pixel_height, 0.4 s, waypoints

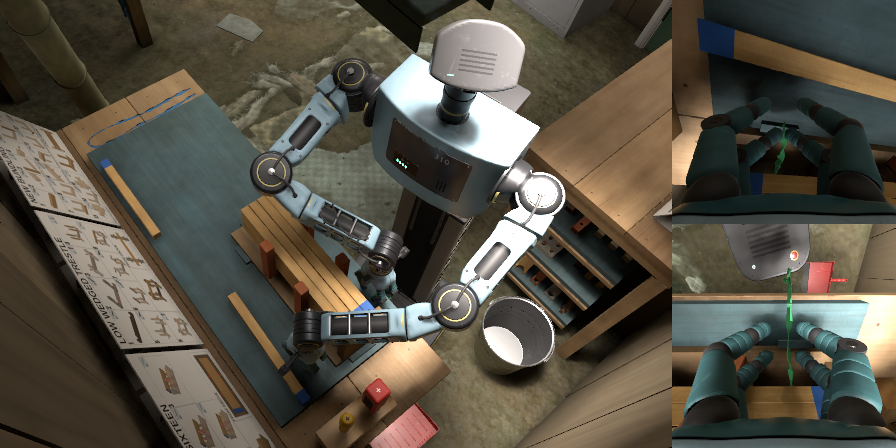R 168 1332 572, 0 100 0, 63 0 -78, 25, tips 19 -21 131, 19 21 131, -19 21 131, -19 -21 131. L -9 1343 397, -4 100 6, -78 -7 62, 26, tips 19 21 131, 19 -21 131, -19 -9 128, -19 9 128. Base. Camera 1414, 4 87 50, 100 -5 0

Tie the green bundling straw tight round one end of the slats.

R375281088484501488501t500499500i500501500m500501500r500499500 L303345133505489520499t500500500i500500500m500513493r500487493
